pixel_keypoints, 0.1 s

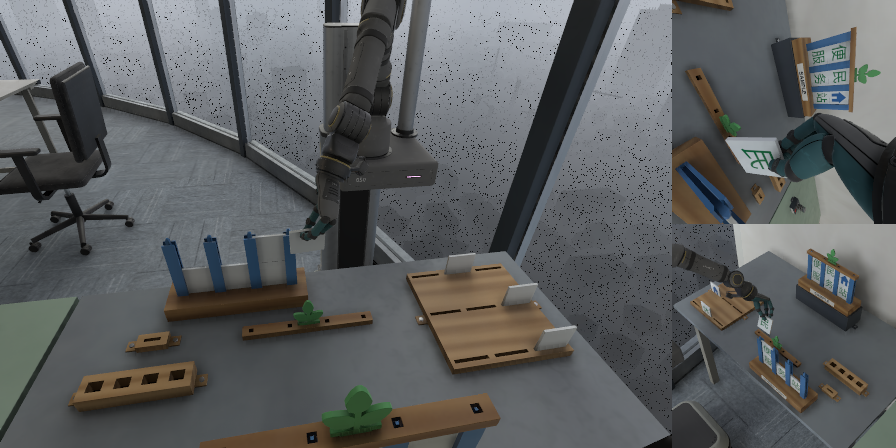R -53 16 677, -57 64 53, 17 71 -68, 2, tips 13 30 104, 19 43 106, 4 45 105. Base. Camera 625, 2 -82 -57

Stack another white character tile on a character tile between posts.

R468422496436488487436496492t501510497i498492497m500497499 B500500500
